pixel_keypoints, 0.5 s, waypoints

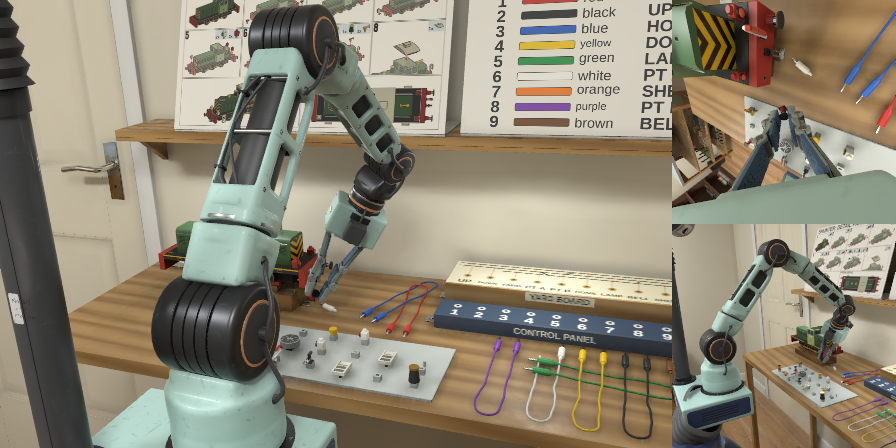R -32 117 1260, -44 82 38, 90 39 18, 15. Base. Camera 1376, -5 -95 -31

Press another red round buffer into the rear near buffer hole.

R526525505484585511492590514 B500500500
